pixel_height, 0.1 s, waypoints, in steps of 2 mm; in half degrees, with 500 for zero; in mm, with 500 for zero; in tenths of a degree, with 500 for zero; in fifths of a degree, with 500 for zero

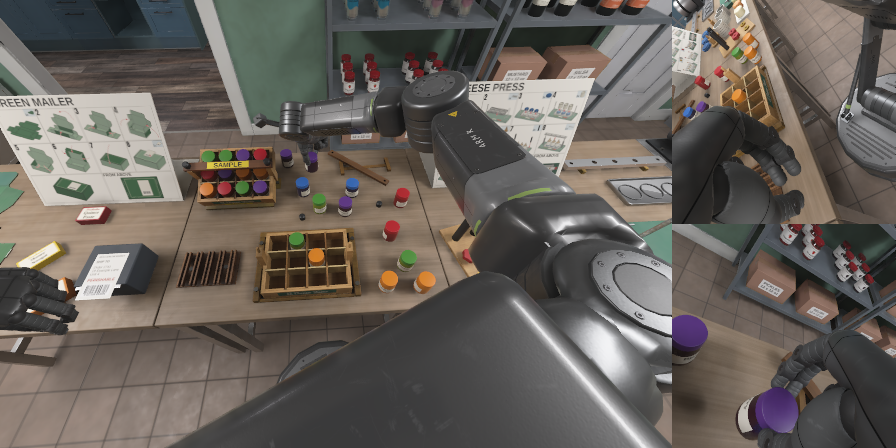R -77 535 615, 1 100 3, 25 -3 97, 34, tips 15 21 124, 24 70 125, 6 70 126, -10 40 61, -21 39 55. L -438 412 88, 1 100 0, -99 1 -13, 10, tips 15 -34 125, 24 -60 125, 6 -59 125, -10 -40 66, -21 -39 59. Base. Head -27 56. Camera 1459, 0 83 56, 100 0 0

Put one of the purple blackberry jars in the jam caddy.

R308155473500467500486t501519496i499491498m500490497r500501497l500500498 L051324524500500500499t500499500i500500500m501500500r500500499l500500500 B499500500 E502497
